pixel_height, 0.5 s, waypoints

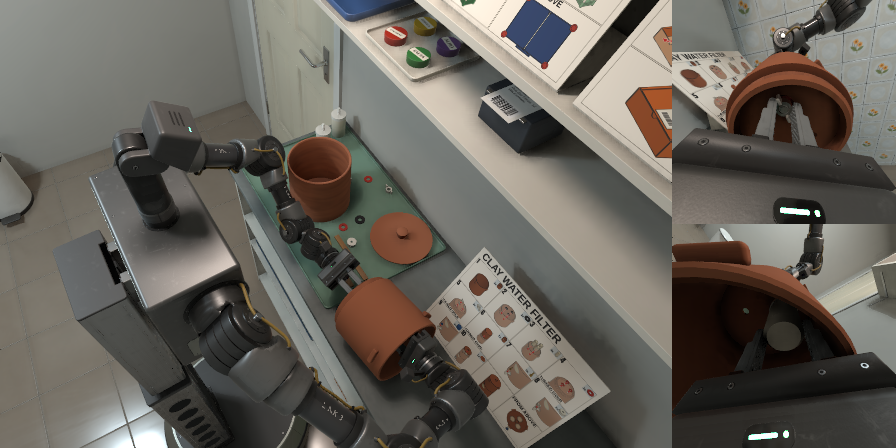R 152 1163 517, -60 8 79, 22 -94 26, 51. L 76 1173 615, 60 -8 -79, -71 40 -58, 21. Base. Camera 1317, 1 81 58, 100 -1 0

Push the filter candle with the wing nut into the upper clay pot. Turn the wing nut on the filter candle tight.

R390325154500500500490 L359292144515498481479 B500500500
